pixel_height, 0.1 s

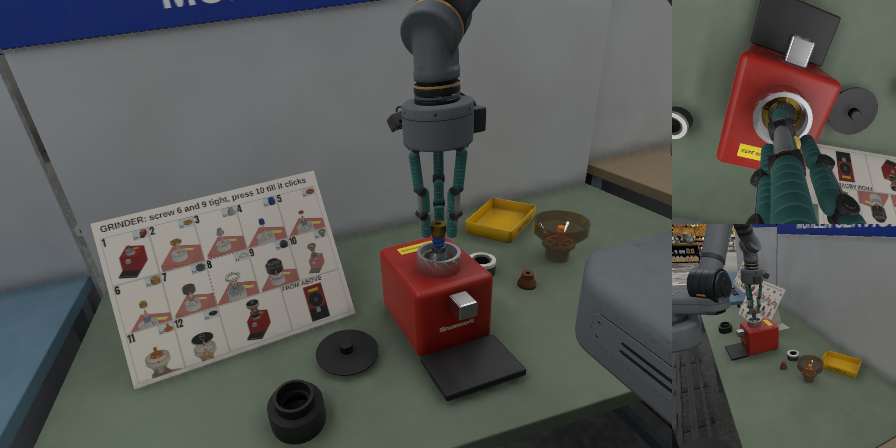R 129 322 613, 0 100 0, -23 0 -97, 30. Base. Camera 542, -5 44 90, 99 12 0

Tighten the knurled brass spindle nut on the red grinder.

R438224220500500500507 B500500500
